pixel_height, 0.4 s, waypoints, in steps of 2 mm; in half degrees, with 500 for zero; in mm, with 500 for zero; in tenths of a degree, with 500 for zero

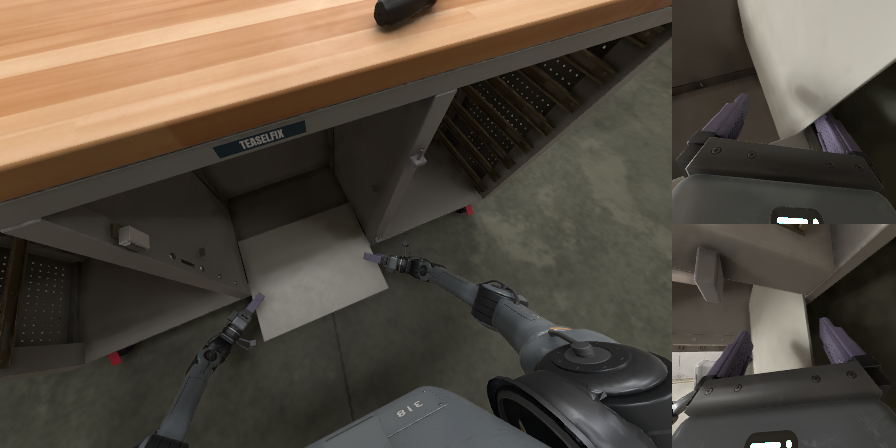R 149 948 275, -89 30 35, 40 87 29, 94. L -314 944 94, 44 30 85, -46 89 -8, 94. Base. Camera 1118, 0 91 41, 100 0 0

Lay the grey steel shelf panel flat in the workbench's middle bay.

R375256086500500500500 L252305088500500500500 B500500500
